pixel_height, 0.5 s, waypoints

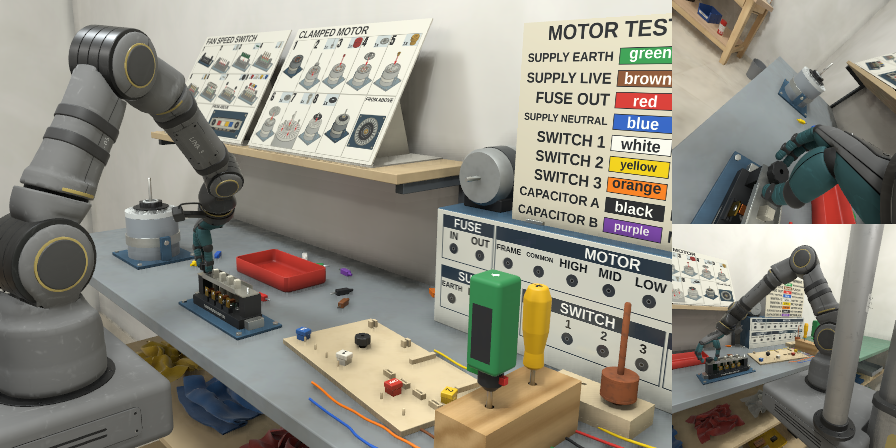R -250 361 1186, 0 100 0, -40 0 92, 32, tips 12 17 105, 20 62 105, 5 62 105. Base. Camera 442, 0 23 97, 100 0 0

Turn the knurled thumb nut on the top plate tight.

R197260086501500500499t500500500i500500500m500500500 B500500500
